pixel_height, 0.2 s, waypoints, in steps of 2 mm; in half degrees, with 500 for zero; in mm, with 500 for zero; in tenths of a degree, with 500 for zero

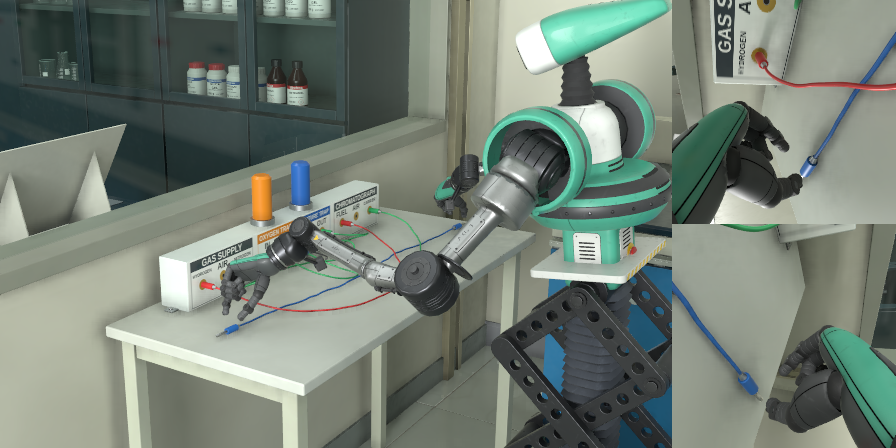R 328 750 2587, 40 76 50, -78 0 62, 16, tips 15 25 124, 15 69 126, 6 43 73, -10 40 66, -21 39 59. L -213 754 1875, -40 77 -49, 78 1 -63, 16, tips 15 -25 124, 15 -69 125, 6 -44 74, -10 -40 66, -22 -39 60. Base. Camera 1574, 0 29 96, 100 0 0

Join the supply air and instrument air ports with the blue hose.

R456212411500500500499t500499500i500499500m500500500r500500500l500500500 L234311409500500500501t500500500i500500500m500500499r500500500l500500500 B500500500
